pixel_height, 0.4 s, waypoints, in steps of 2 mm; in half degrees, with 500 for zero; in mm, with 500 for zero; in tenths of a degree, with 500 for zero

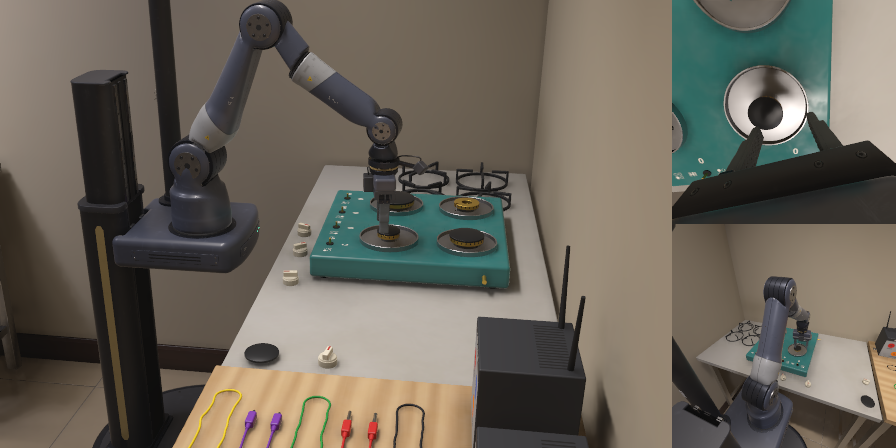R 104 691 1676, 0 100 0, 2 0 -100, 64. Base. Camera 1650, 0 38 92, 100 0 0

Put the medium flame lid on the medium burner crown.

R348249473500506501518 B500500500
